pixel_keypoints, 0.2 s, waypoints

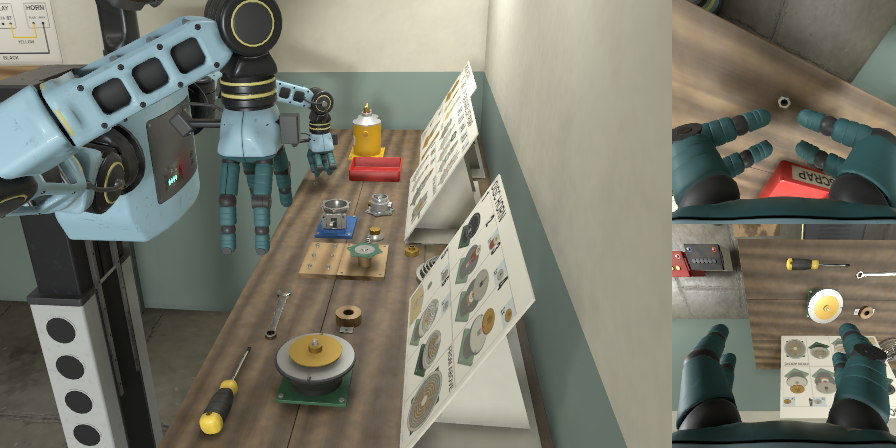R -89 -8 734, 3 91 41, 13 -41 90, 112, tips 19 -66 131, 19 66 131, -19 66 131, -19 -66 131. L -41 -138 1817, 3 91 41, -27 -39 88, 23, tips 19 19 109, 19 -19 109, -19 -19 109, -19 20 109. Base. Camera 644, -3 -91 -41

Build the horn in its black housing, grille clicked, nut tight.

R415339500409525500435457500t500500500i500500500m500500500r500500500 L483368500482424502487432498t500500500i500500500m500500500r500500500 B500500500
